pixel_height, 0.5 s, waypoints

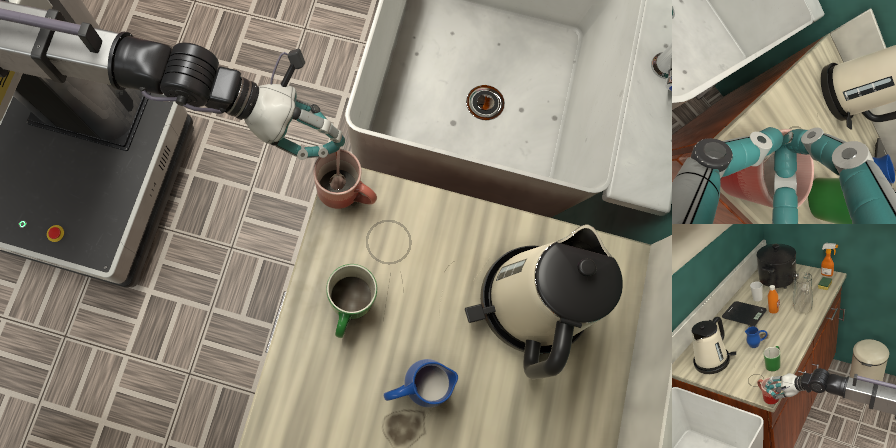R -15 949 385, 83 52 -20, 2 -38 -92, 2, tips 0 -10 147, 7 6 147, -6 5 146. Camera 1074, -1 97 25, 100 1 0

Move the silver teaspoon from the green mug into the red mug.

R333139125500500500512t500493499i507504499m493504500
